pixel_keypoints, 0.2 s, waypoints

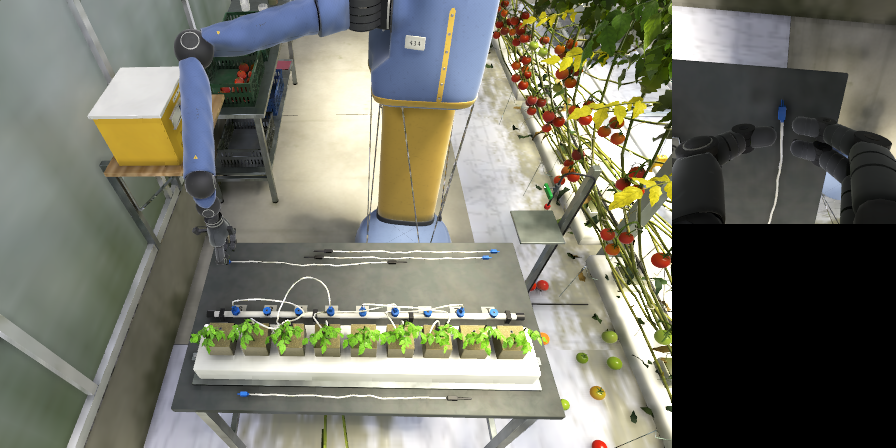R -395 110 1529, 4 64 77, 2 -77 64, 17, tips 0 -21 159, 15 19 160, -15 19 160. Base. Camera 2056, -4 -64 -77

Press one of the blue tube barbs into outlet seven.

R386520511393558508395542512t500500500i500500500m500500500 B500500500
